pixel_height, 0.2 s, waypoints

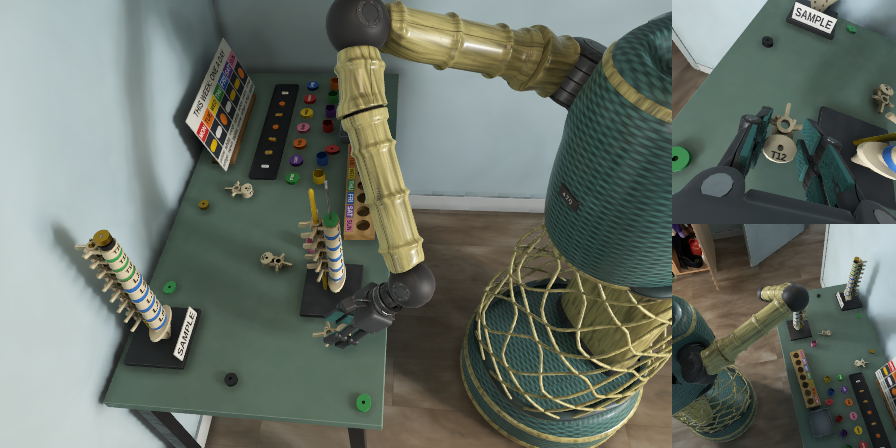R -62 987 524, -64 77 3, 3 -1 100, 40. Base. Camera 1063, -5 77 64, 100 7 0

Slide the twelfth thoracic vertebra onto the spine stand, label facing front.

R335316127500500500490 B500500500
